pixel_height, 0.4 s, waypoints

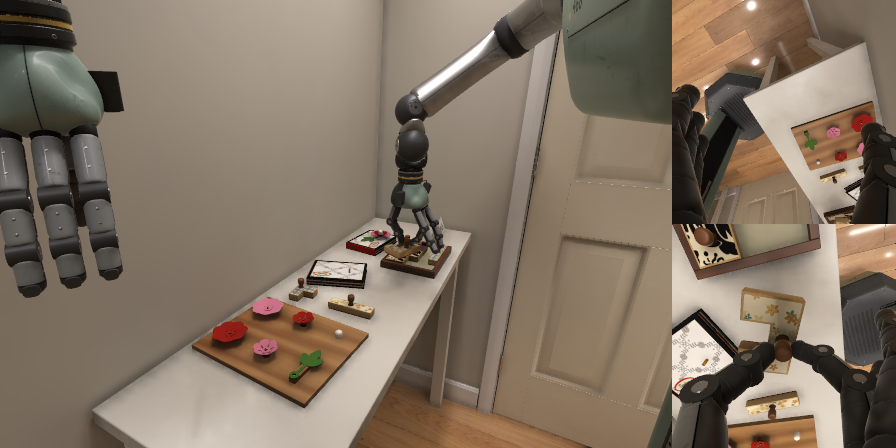R 182 333 868, 2 100 0, 80 -2 -61, 11, tips 0 -16 144, 23 79 145, 0 13 146, -23 84 143. L -225 110 298, 0 100 1, -52 0 85, 126, tips 0 76 145, 23 -74 147, 0 -74 147, -23 -74 147. Base. Camera 462, 0 32 95, 100 0 0

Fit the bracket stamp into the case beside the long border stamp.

R415232129500589501489t500507497i500500500m500489496r500504497 L075233352 B500500500
